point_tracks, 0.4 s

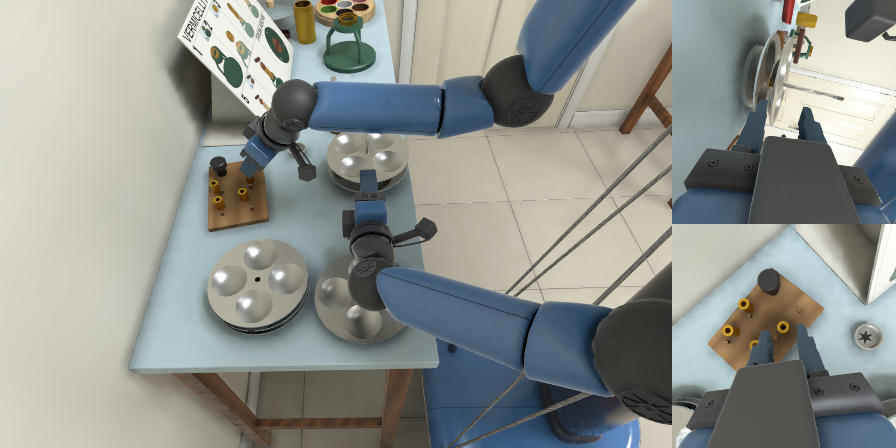R -165 -121 806, -46 27 84, 50 -70 50, 33. L 58 -66 733, 2 -68 73, -6 -73 -68, 43. Base. Camera 1442, -6 -61 -79
0: (272.7, 135.2, 0.705)
1: (244.5, 170.9, 0.793)
2: (260.4, 154.4, 0.819)
10: (370.1, 232.3, 0.645)
11: (366.9, 172.4, 0.712)
12: (367.1, 199.7, 0.754)
base: (0.000, 0.000, 0.000)

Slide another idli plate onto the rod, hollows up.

0: (266.6, 143.3, 0.729)
1: (240.0, 177.3, 0.817)
2: (255.6, 160.9, 0.843)
10: (370.2, 232.6, 0.645)
11: (367.0, 172.5, 0.712)
12: (367.2, 199.9, 0.754)
